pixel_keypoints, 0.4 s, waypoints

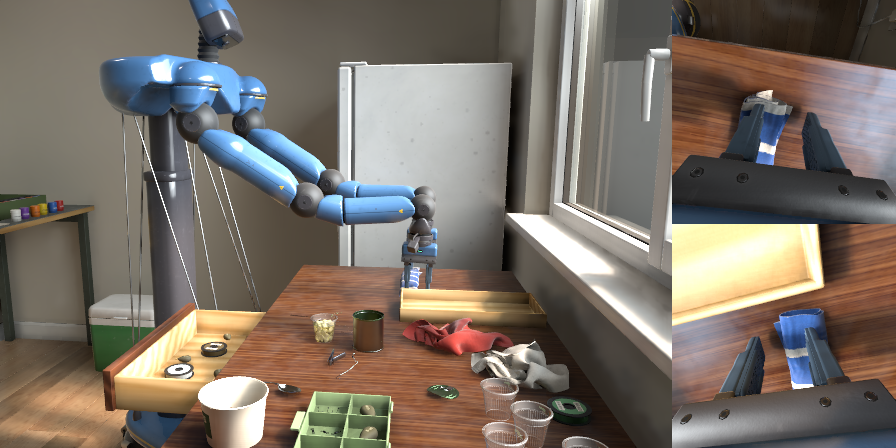R 229 176 1557, -3 98 18, -98 -7 17, 47. L 273 136 1797, -3 98 18, 98 7 -17, 44. Base. Camera 1215, 0 -99 -17

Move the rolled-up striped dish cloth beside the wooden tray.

R578516498591579497567579498 L581496499591550498571549498 B500500500
